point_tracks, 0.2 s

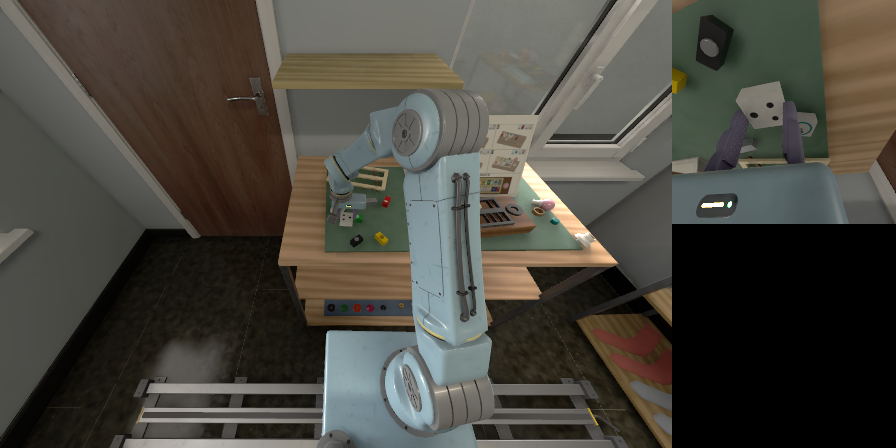R 15 -29 757, 0 64 77, -100 -5 4, 41. Base. Camera 637, 0 -64 -77
0: (340.2, 187.3, 0.665)
1: (348.5, 214.9, 0.755)
2: (330.4, 214.0, 0.758)
base: (0.000, 0.000, 0.000)

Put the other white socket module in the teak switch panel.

0: (358.3, 185.5, 0.657)
1: (363.0, 212.5, 0.751)
2: (347.7, 214.0, 0.746)
